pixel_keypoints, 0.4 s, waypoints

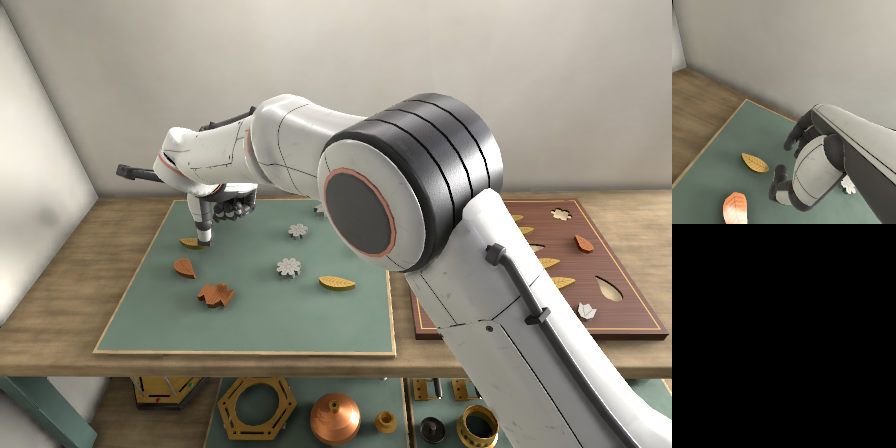R -252 12 875, -15 75 65, 11 -64 76, 17, tips 24 40 155, 24 94 157, 9 62 105, -14 57 94, -30 56 84. Base. Camera 605, -4 -76 -65

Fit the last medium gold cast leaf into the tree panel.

R353454494352532494361511499t500500500i500500500m500500500r500500500l500500500 B500500500
